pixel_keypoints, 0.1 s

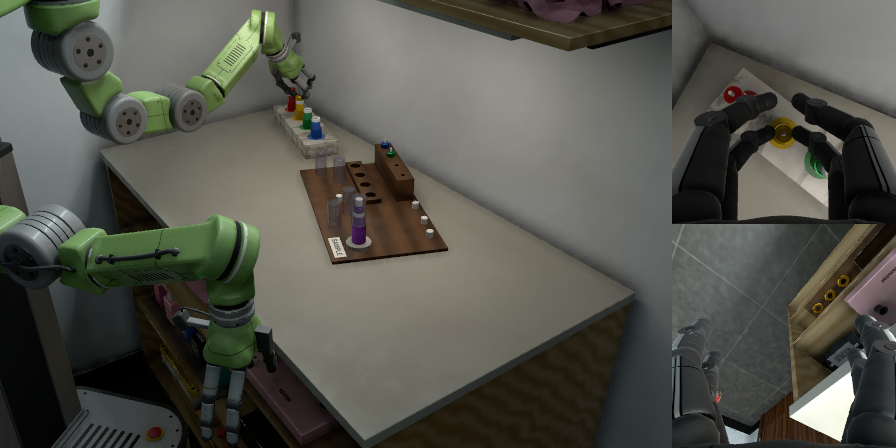R -137 249 988, 1 86 51, 28 -49 83, 126, tips 18 -74 147, 18 74 147, -18 74 147, -18 -74 147. L -94 -370 1881, 34 43 83, 83 27 -49, 12, tips 18 14 147, 18 -14 146, -18 -16 147, -18 16 147. Base. Camera 1556, -1 -86 -51

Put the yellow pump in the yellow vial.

R398659500 L447257500471301499459296501t500506500i500494501m500510494r500490494 B500500500
